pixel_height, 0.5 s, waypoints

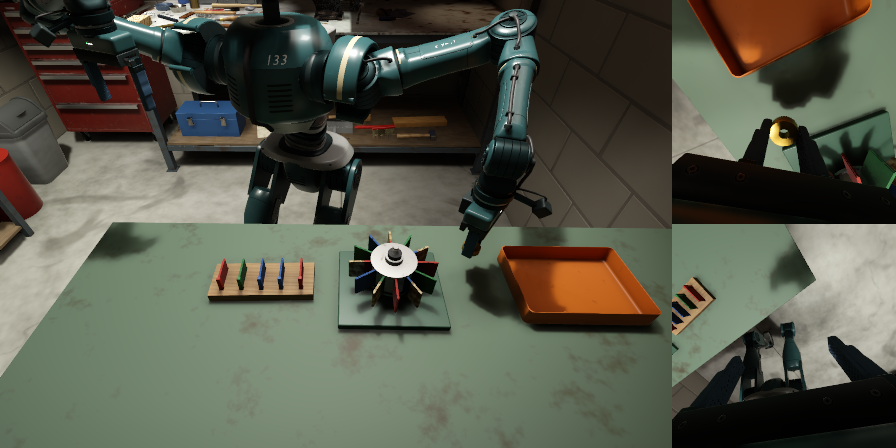R -418 289 686, 0 100 0, -91 0 41, 110. L 277 525 507, -1 100 1, -63 0 -78, 33. Base. Camera 598, 0 67 74, 100 0 0

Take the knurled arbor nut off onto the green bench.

R125098309 L464263014500500500513 B500500500
